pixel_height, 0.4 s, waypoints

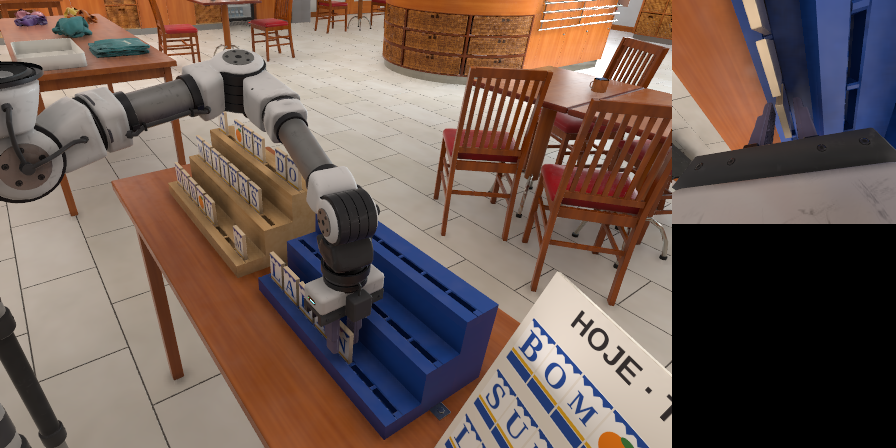R 24 530 517, 0 100 0, 82 -1 57, 26. Base. Camera 592, 1 52 85, 100 -2 0

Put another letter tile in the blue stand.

R339297135
